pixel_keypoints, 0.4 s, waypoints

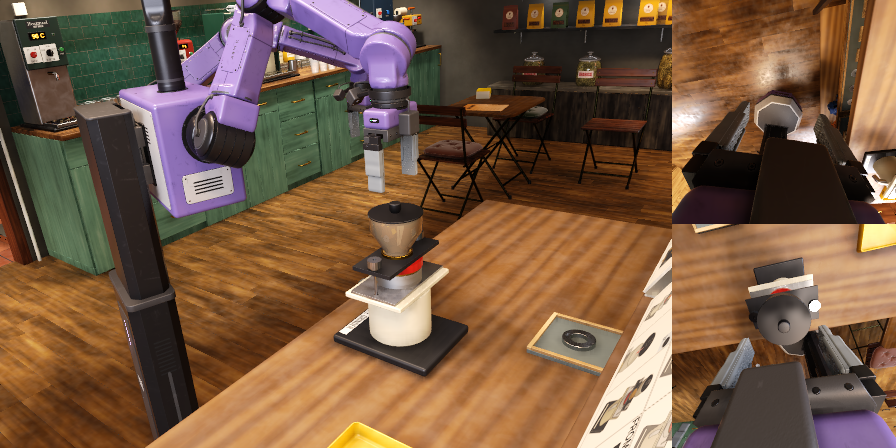R 101 -84 971, 8 92 38, -62 34 -70, 94. L 84 -257 1614, 8 92 38, 52 28 -81, 94. Base. Camera 633, -8 -92 -38

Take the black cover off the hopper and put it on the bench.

R553333504570424496542446511 L525305500 B500500500
